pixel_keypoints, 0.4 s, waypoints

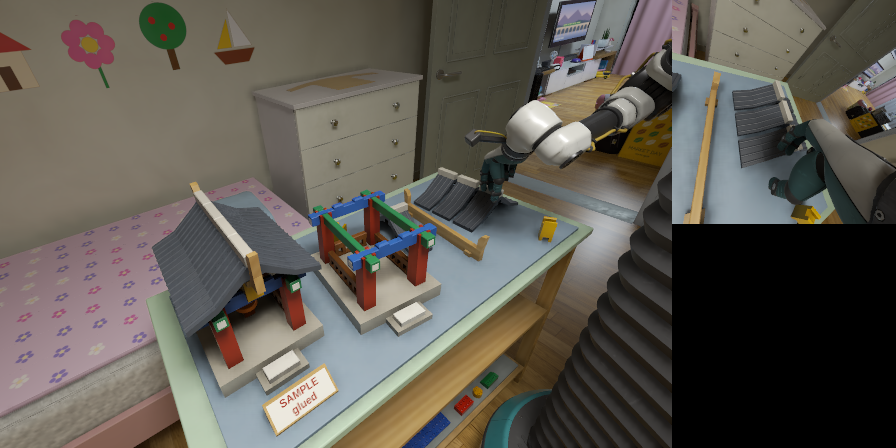R 388 -82 823, 8 84 53, 11 -54 83, 42, tips 15 19 124, 24 75 126, 6 75 125, -10 41 66, -21 39 60. Base. Camera 545, -7 -83 -55

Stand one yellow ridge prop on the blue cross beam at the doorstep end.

R732408472717485483715468471t500500500i500500500m500500500r500500499l500500500 B500500500
